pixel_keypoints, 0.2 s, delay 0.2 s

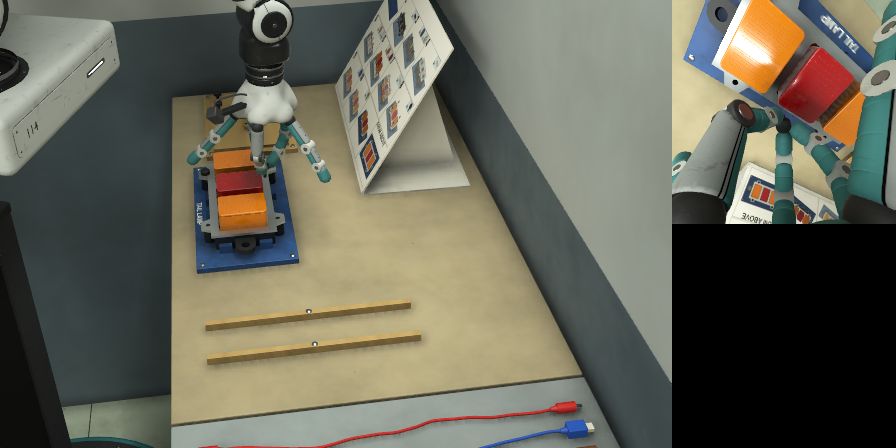R -117 -101 1555, -4 83 56, 17 -55 82, 13, tips 0 -15 146, 109 -35 133, 9 12 147, -8 12 146, -106 -34 135. Base. Camera 901, -3 -82 -57

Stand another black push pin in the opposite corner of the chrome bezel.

R441359477438465479443452477t500502499i500500499m500500500r501499499l500500500 B500500500
